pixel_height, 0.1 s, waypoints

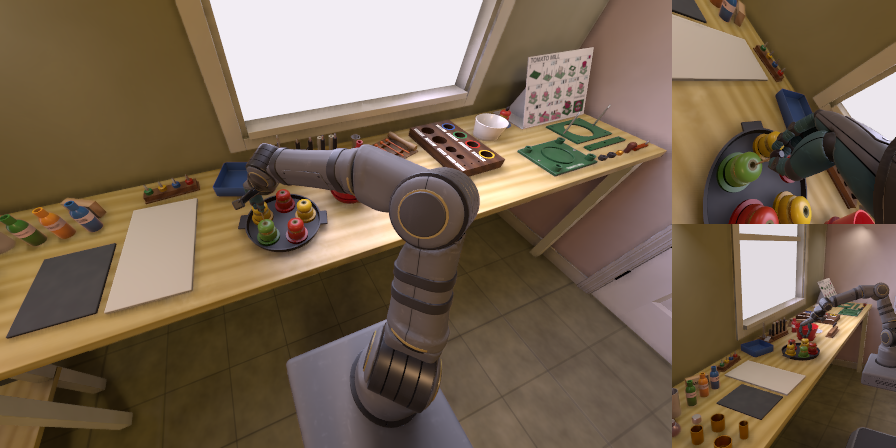R -204 472 468, 0 100 1, -62 0 78, 7, tips 12 29 104, 20 49 105, 5 49 105. Base. Camera 613, 0 76 65, 100 0 0

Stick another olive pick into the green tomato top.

R258206142500500501493t500509497i499495498m500495498 B500500500
